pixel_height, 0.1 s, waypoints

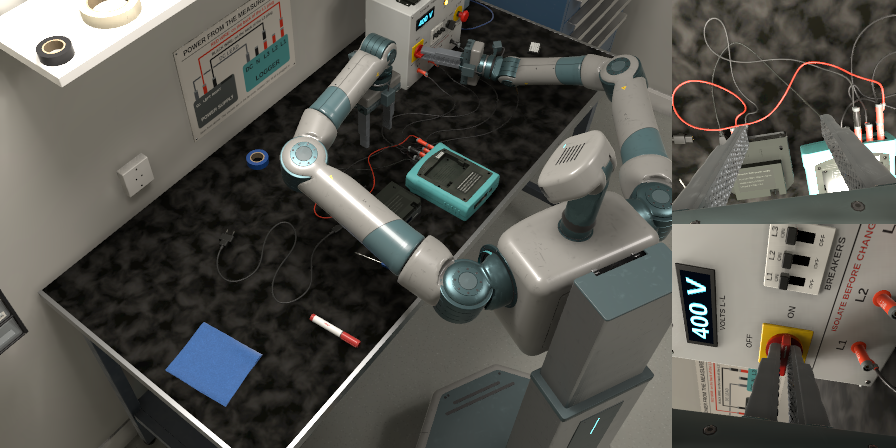R 225 1376 1776, -93 1 37, 1 100 2, 9. L 66 1334 1398, 0 100 0, 67 0 75, 80. Base. Camera 1501, -2 77 63, 100 3 0

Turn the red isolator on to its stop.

R424052126497500503491 L375132167501501501500 B500500500
